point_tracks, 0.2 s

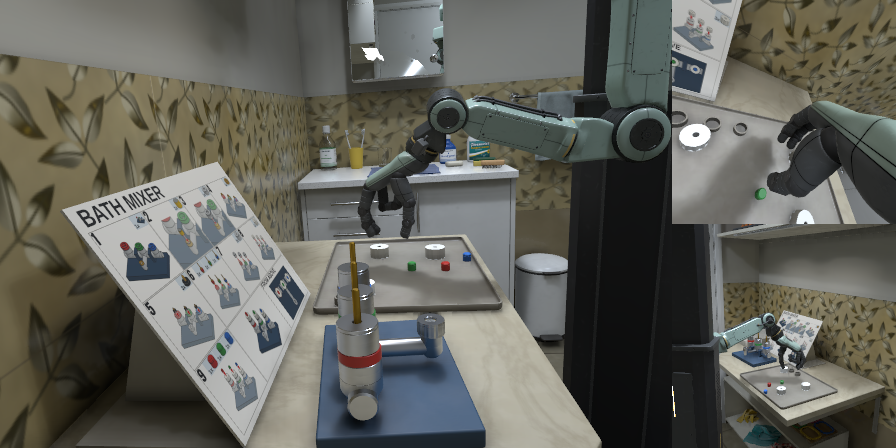R 110 10 979, 7 97 22, -82 -7 56, 54, tips 19 20 149, 31 92 150, 8 93 150, -13 49 79. Base. Camera 337, -7 -97 -23
0: (384.9, 170.2, 0.953)
1: (403.8, 229.1, 0.958)
2: (372.3, 226.6, 1.000)
3: (0.019, 0.020, 0.149)
4: (0.031, 0.092, 0.150)
5: (0.008, 0.093, 0.150)
6: (-0.013, 0.049, 0.079)
base: (0.000, 0.000, 0.000)

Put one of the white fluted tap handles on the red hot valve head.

0: (382.6, 171.5, 1.004)
1: (400.2, 227.4, 1.010)
2: (370.5, 224.8, 1.052)
4: (0.031, 0.093, 0.150)
6: (-0.013, 0.049, 0.080)
